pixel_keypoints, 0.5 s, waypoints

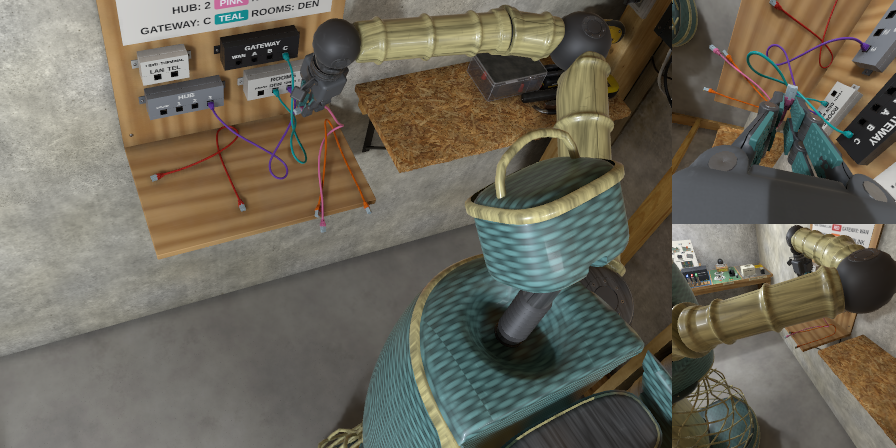R -52 -253 1482, -23 30 93, -48 -86 16, 12. Base. Camera 2260, 12 -56 -82

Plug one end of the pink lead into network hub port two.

R456258504443299505446287505 B500500500
